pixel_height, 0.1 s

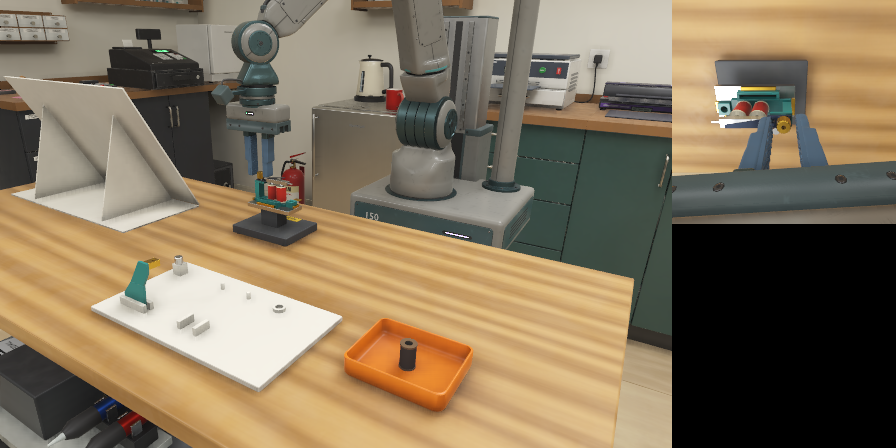R -139 233 891, 0 100 0, -89 0 46, 23. Base. Camera 353, 0 36 93, 100 -1 0

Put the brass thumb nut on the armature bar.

R260168121500500500500 B500500500
